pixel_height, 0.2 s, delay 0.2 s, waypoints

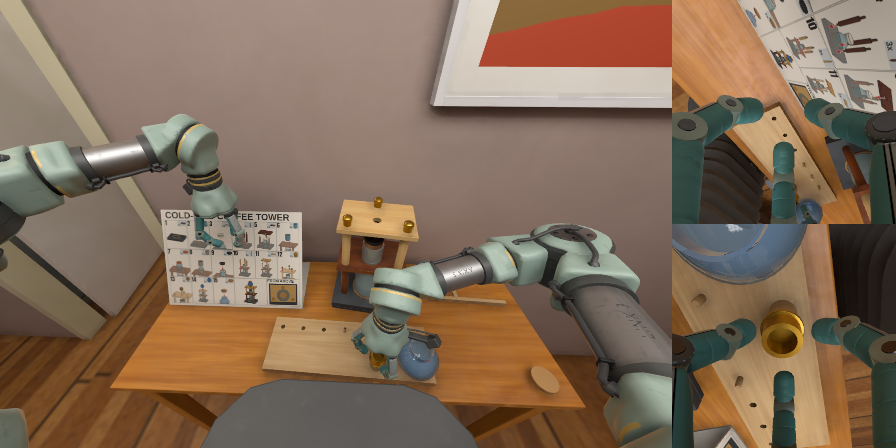R 98 551 218, 0 100 0, -73 0 -69, 48, tips 0 -32 146, 28 16 147, -27 16 146. L -266 377 416, 1 100 -1, 3 1 100, 36, tips 0 26 146, 23 -13 147, -22 -13 147. Base. Camera 645, 0 62 78, 100 0 0

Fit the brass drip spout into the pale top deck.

R377355076500500500477t500510500i490495499m509495499 L229237268501499500499t500500500i500500500m500500500 B501500500
